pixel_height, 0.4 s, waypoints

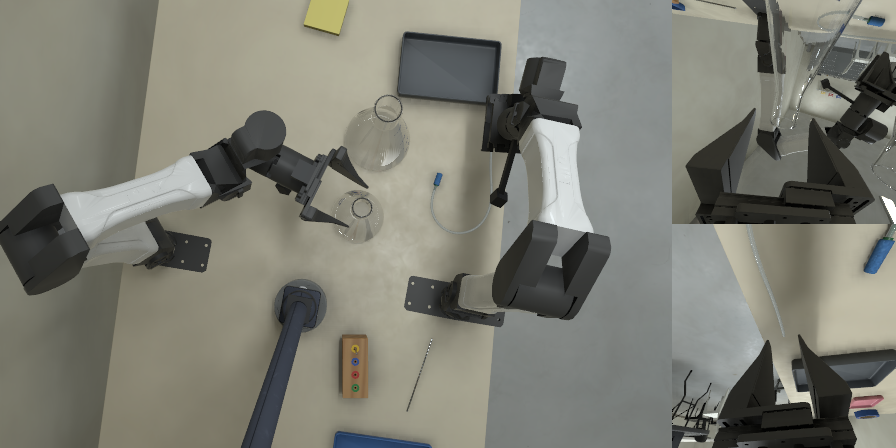R 314 938 213, 5 97 23, -100 3 7, 36. L 30 813 91, 89 15 -44, 44 -1 90, 70. Camera 984, 0 100 7, 100 0 0

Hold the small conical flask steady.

R492151022500501500500 L359209138498500498490
